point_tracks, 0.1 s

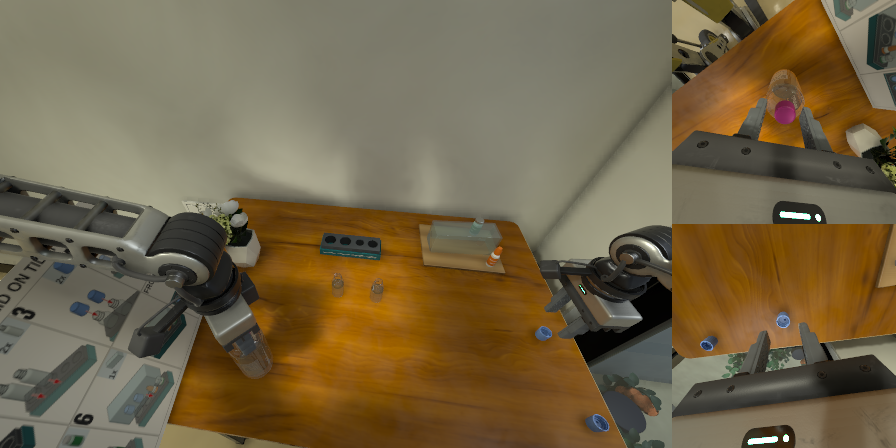R 431 185 518, 0 71 70, 5 -70 71, 42. L -154 173 431, 0 71 71, -63 -55 55, 47. Base. Camera 568, 0 -71 -70
0: (602.7, 284.8, 0.434)
1: (568.0, 334.9, 0.497)
2: (550.8, 304.3, 0.540)
10: (215.5, 292.1, 0.346)
11: (230.2, 316.2, 0.449)
12: (248.5, 348.2, 0.413)
base: (0.000, 0.000, 0.000)

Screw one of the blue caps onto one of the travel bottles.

0: (597.8, 289.9, 0.442)
1: (564.2, 338.6, 0.505)
2: (547.6, 308.1, 0.548)
10: (213.4, 288.6, 0.340)
11: (228.7, 313.8, 0.443)
12: (247.2, 346.1, 0.407)
